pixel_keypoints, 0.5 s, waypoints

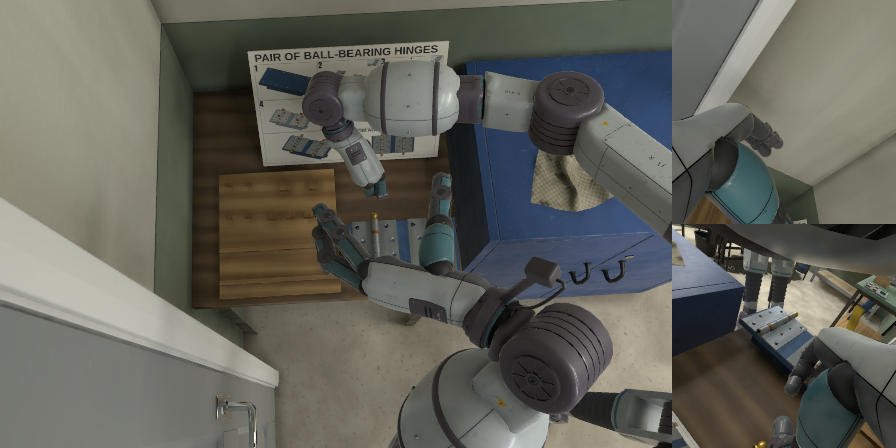R 76 -104 1384, 13 22 97, 42 87 -25, 16, tips 24 32 133, 26 82 135, 9 55 93. L 54 -24 714, -18 -77 61, 96 -28 -7, 119, tips 21 14 152, 30 -130 154, 6 -130 154. Base. Camera 1385, 0 -29 -96

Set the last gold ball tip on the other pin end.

R520415517519426516530436519t500502499i500501500m500500501 L571596501603443500489493500t500500500m500500500 B500500500
